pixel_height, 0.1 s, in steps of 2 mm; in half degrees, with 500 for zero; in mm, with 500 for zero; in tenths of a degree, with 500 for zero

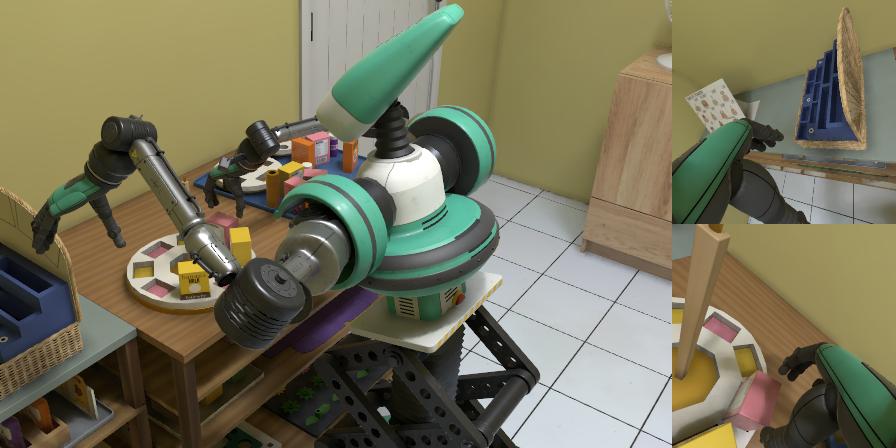R -236 870 1513, -1 100 0, -81 0 59, 65, tips 15 7 124, 24 86 125, 7 87 126, -10 40 65, -21 39 59. L -398 665 1039, 1 100 -1, 100 -1 -2, 96, tips 15 12 123, 21 -106 124, 4 -106 125, -13 -107 122, -28 -104 102. Base. Camera 1753, 1 52 86, 100 -2 0

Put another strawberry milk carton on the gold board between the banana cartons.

R239196446499515499494t500503500i500497500m500497500r500500501l500500500 L082239544 B500500500
